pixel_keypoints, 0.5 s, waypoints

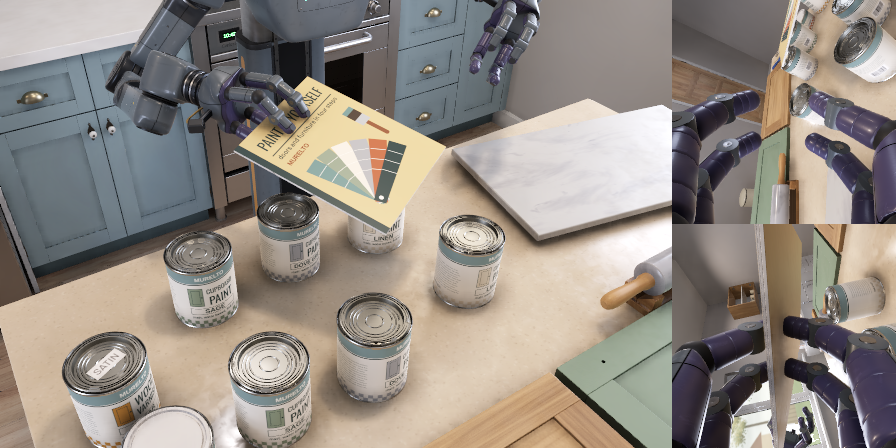R -67 -163 1053, 87 37 -33, 1 65 76, 0, tips 22 -9 173, 22 7 172, -22 7 172, -22 -9 173. L 292 -299 1192, -40 76 -51, -29 42 86, 43, tips 22 31 176, 22 -31 176, -22 -31 176, -22 31 176. Camera 1690, 0 -79 -61

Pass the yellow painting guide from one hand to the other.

R489284520555306534553319535t500527484i500463476m500466479r500538474 L666194498645272495661231492t500500499i500500500m500500500r500500500
